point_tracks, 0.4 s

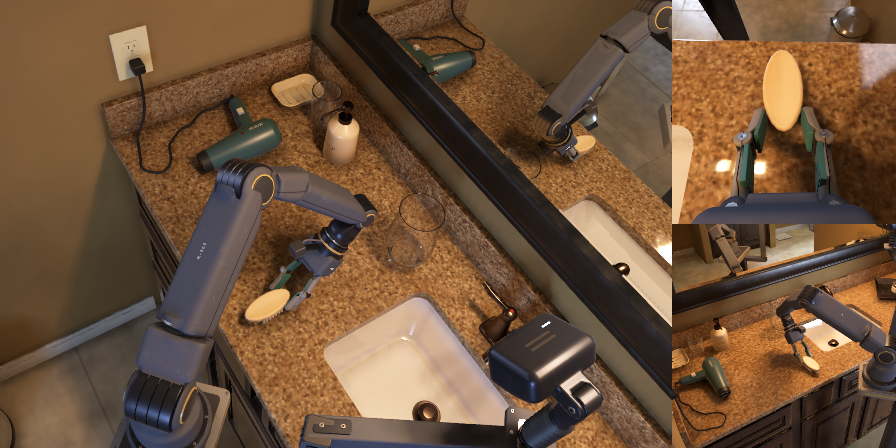R -100 138 1195, -64 71 29, -61 -70 38, 39. Camera 1103, 12 -56 -82
0: (322.7, 250.4, 1.160)
1: (293.1, 304.1, 1.184)
2: (275.9, 281.8, 1.206)

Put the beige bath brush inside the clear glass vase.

0: (337.4, 217.1, 1.089)
1: (311.4, 271.9, 1.135)
2: (296.0, 252.9, 1.154)
